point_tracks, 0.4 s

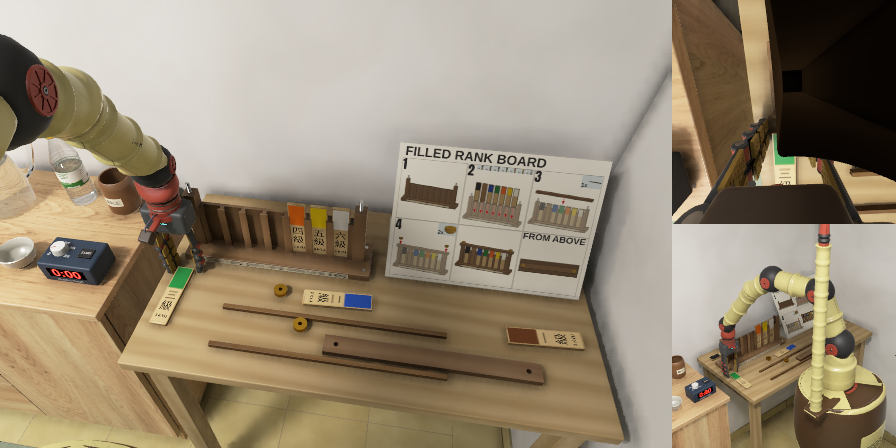R -341 87 1033, -1 71 71, 99 12 -11, 50. Base. Camera 1605, 0 -70 -72
0: (171.5, 224.3, 0.948)
1: (170.0, 259.5, 1.037)
2: (199.2, 263.6, 1.029)
base: (0.000, 0.000, 0.000)

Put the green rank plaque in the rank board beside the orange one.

0: (171.5, 225.1, 0.949)
1: (175.1, 260.8, 1.037)
2: (194.2, 263.5, 1.032)
